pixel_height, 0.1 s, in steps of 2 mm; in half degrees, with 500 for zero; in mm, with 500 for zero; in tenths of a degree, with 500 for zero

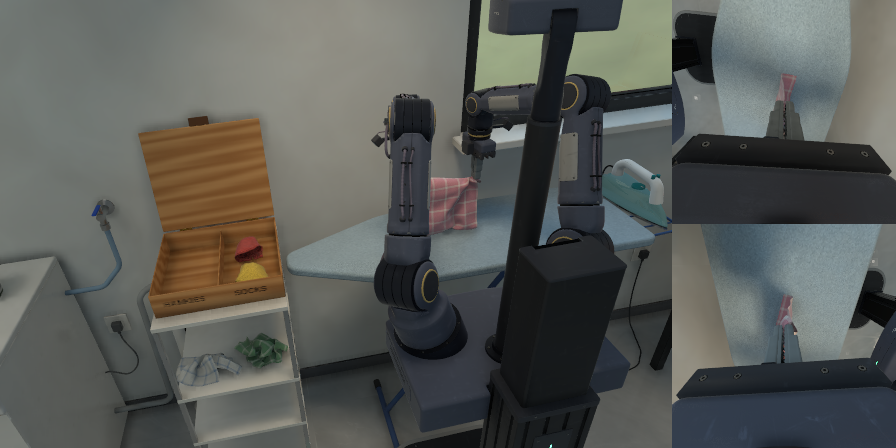R 378 670 1305, 1 100 0, 29 0 -96, 2. L 161 656 1262, 0 100 0, -19 0 98, 2. Base. Camera 1745, -4 53 85, 100 7 0

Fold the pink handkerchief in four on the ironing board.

R477180530500502500498 L406187537500500500502 B500500500
